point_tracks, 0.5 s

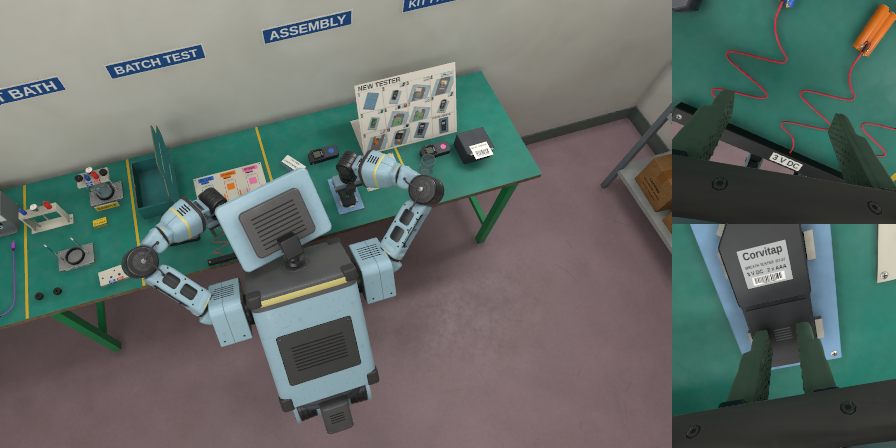R 47 -118 1949, 2 46 89, 95 -28 13, 22. L -413 13 1855, -1 43 90, 84 -48 24, 80. Base. Camera 1733, -1 -46 -89
0: (347.2, 176.4, 1.842)
1: (341.9, 194.5, 1.946)
2: (352.2, 191.5, 1.951)
10: (217.7, 211.9, 1.746)
11: (236.2, 220.0, 1.867)
12: (212.2, 233.0, 1.842)
base: (0.000, 0.000, 0.000)

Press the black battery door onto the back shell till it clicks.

0: (365.0, 175.1, 1.769)
1: (348.8, 196.6, 1.867)
2: (378.1, 188.4, 1.883)
10: (217.6, 212.0, 1.746)
11: (236.1, 220.1, 1.866)
12: (212.1, 233.1, 1.842)
